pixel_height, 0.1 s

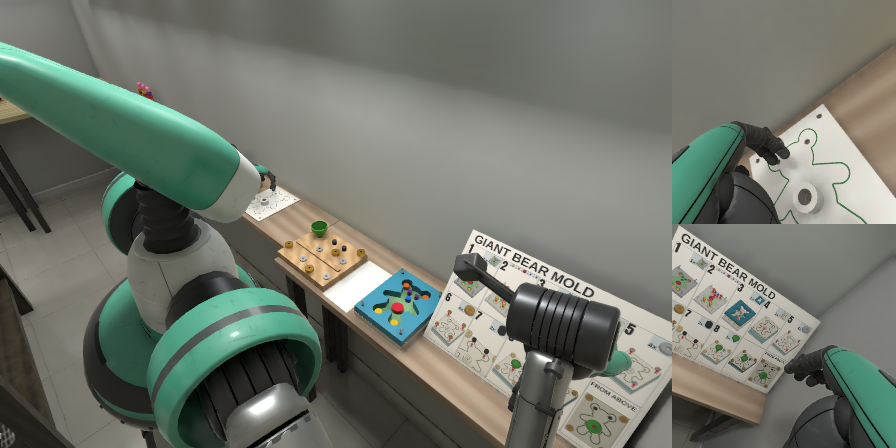R 249 441 259, 0 100 0, 83 0 55, 96, tips 15 -12 123, 21 106 124, 4 106 125, -13 107 122, -28 104 102. L -304 749 1217, 0 100 0, -72 0 -70, 75, tips 15 -1 124, 24 -90 126, 6 -93 125, -10 -41 65, -21 -39 59. Base. Camera 810, -2 60 80, 100 3 0

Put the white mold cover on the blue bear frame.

R545375369 L262192055500500500478t500487500i500511500m500512500r500500500l500500500 B500500500
